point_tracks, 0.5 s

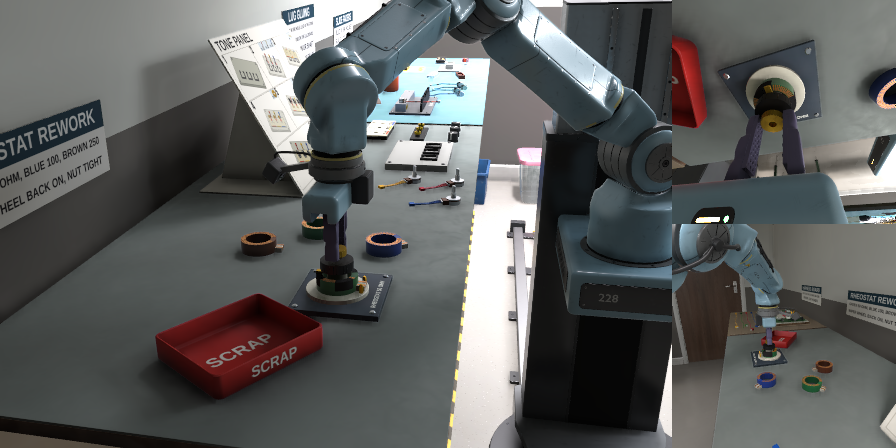R 3 23 884, 2 93 36, 27 -35 90, 24. Camera 405, -2 -93 -35
0: (335.6, 150.0, 0.841)
1: (332.7, 247.9, 0.864)
2: (341.9, 235.1, 0.903)

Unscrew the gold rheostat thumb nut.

0: (344.6, 151.5, 0.835)
1: (324.0, 246.8, 0.869)
2: (367.2, 240.0, 0.887)
